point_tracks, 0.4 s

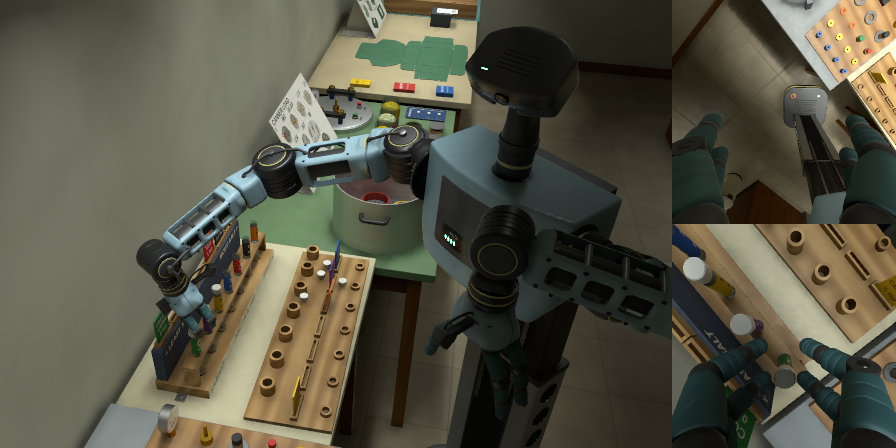R -302 217 1404, 20 66 72, 64 47 -61, 29, tips 19 -23 131, 19 22 131, -19 21 130, -19 -21 131. L 188 199 860, -2 81 59, -59 -48 64, 112, tips 19 66 131, 19 -66 131, -19 -66 131, -19 66 131. Base. Camera 1189, 2 -81 -59
0: (177.6, 289.4, 1.317)
1: (192.7, 315.2, 1.419)
2: (203.9, 327.6, 1.389)
3: (0.019, -0.023, 0.131)
4: (0.019, 0.022, 0.131)
5: (-0.019, 0.021, 0.130)
6: (-0.019, -0.021, 0.131)
10: (487.8, 305.2, 0.789)
11: (439.6, 340.6, 0.902)
12: (511.0, 402.4, 0.817)
13: (0.019, 0.066, 0.131)
14: (0.019, -0.066, 0.131)
15: (-0.019, -0.066, 0.131)
16: (-0.019, 0.066, 0.131)
base: (0.000, 0.000, 0.000)

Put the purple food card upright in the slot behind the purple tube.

0: (197.6, 263.5, 1.328)
1: (209.7, 293.2, 1.425)
2: (220.5, 302.2, 1.402)
3: (0.019, -0.018, 0.131)
4: (0.019, 0.018, 0.131)
5: (-0.019, 0.019, 0.131)
6: (-0.019, -0.018, 0.131)
10: (488.0, 305.2, 0.789)
11: (439.7, 340.5, 0.902)
12: (511.1, 402.3, 0.817)
